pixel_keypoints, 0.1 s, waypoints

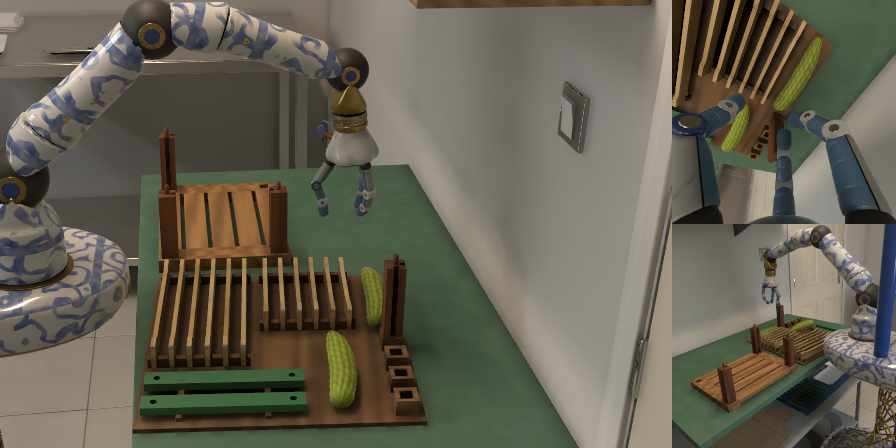R 35 -33 1752, 7 89 44, 99 -10 4, 41, tips 0 -57 147, 12 7 147, -12 7 146. Base. Camera 956, 2 -90 -43

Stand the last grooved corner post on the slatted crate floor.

R545406469528504470564497473t500500500i500499499m500500500 B500500500
